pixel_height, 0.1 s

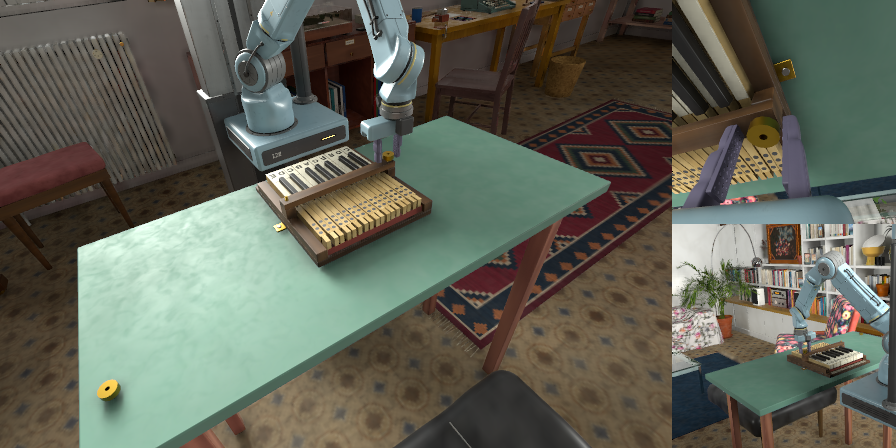R 106 387 728, -1 100 1, 90 0 43, 38. Base. Camera 479, -5 63 78, 100 8 0

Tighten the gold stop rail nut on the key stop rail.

R391150092500442500500 B500500500
